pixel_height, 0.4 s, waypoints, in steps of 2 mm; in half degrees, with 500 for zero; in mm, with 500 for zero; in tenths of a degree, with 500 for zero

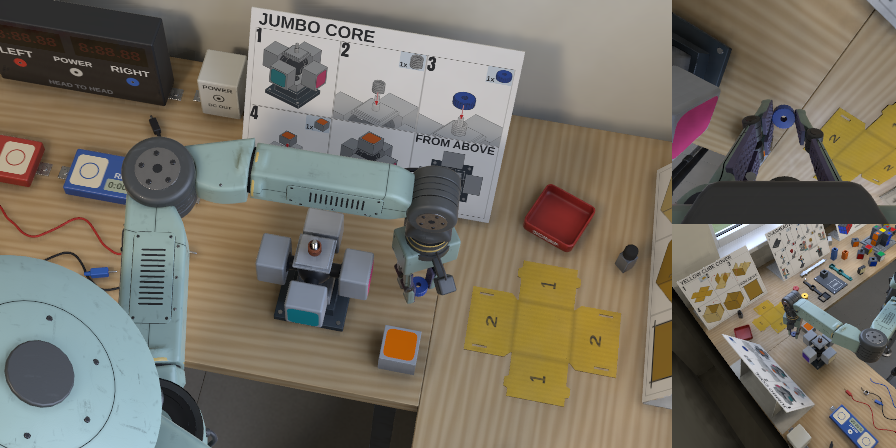R 143 1474 727, 0 100 -1, 94 1 33, 28. Base. Camera 2278, 1 87 49, 100 -1 0

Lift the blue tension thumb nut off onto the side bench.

R417294381501505499490 B500500500
